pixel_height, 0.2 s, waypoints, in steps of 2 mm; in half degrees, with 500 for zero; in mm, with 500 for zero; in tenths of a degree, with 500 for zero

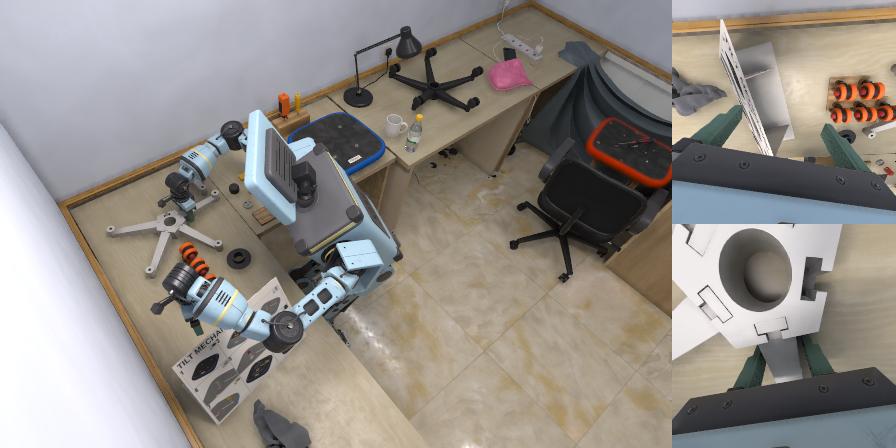R -534 1566 1181, 0 100 -1, -74 1 68, 48. L -332 1252 575, 0 100 0, -38 0 92, 110. Base. Camera 2333, 6 80 60, 100 -7 0

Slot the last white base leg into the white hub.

R185206408500500500501 L194313540500500500500
